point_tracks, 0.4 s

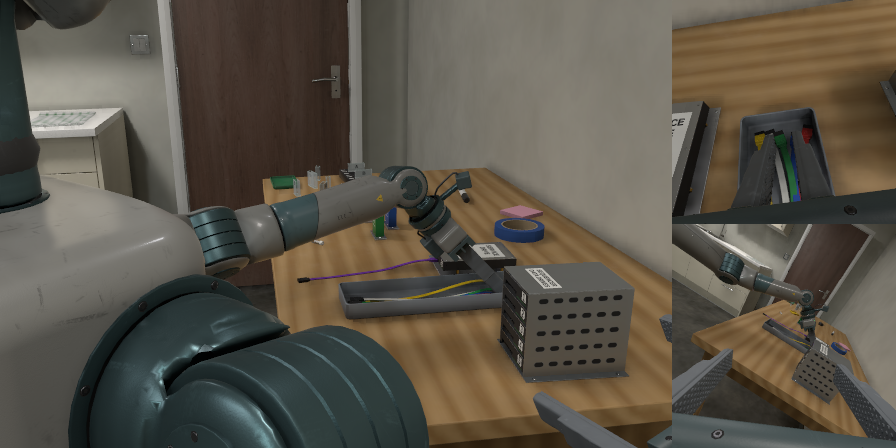R 240 125 569, -26 -9 96, 87 -45 20, 128. L 289 107 1195, 69 66 30, 14 29 -95, 22. Camera 496, -2 -95 -30
0: (730.5, 420.9, 0.453)
1: (544.3, 411.7, 0.554)
2: (679.9, 327.2, 0.583)
10: (452.7, 239.1, 1.158)
11: (499.1, 286.6, 1.175)
12: (490.7, 277.8, 1.215)

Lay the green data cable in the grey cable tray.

0: (730.3, 420.8, 0.454)
1: (544.3, 411.7, 0.554)
2: (679.8, 327.0, 0.583)
10: (438.7, 217.6, 1.143)
11: (486.3, 267.3, 1.156)
12: (476.7, 257.4, 1.204)
